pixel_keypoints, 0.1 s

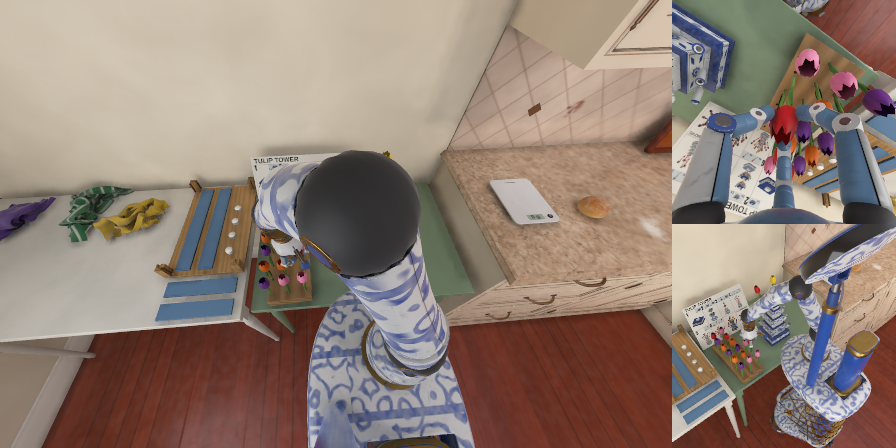R -119 86 692, 7 43 90, -99 11 3, 29, tips 0 -21 147, 20 12 146, -19 11 146. Base. Camera 866, 0 -57 -82

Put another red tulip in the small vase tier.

R450514480467536484456537483t500508497i491494495m508496496 B500500500
